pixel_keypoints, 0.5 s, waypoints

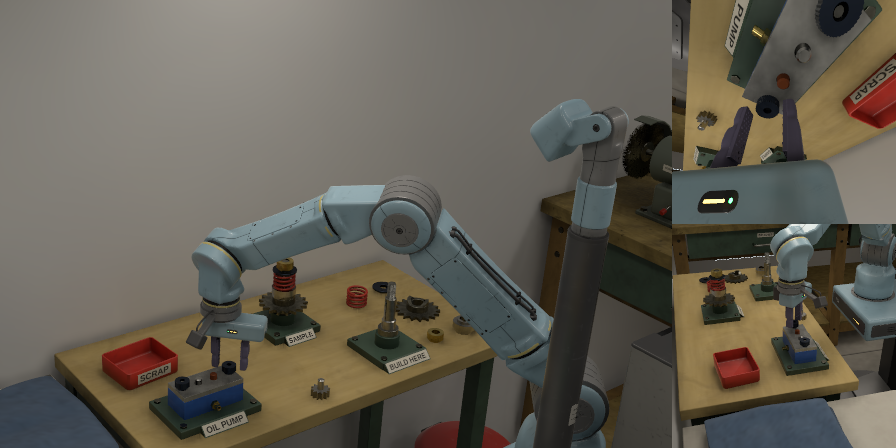R -201 233 1808, -7 92 39, -99 -11 8, 37. Base. Camera 1029, 6 -92 -40

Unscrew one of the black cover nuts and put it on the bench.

R393604508393707496389684519 B500500500
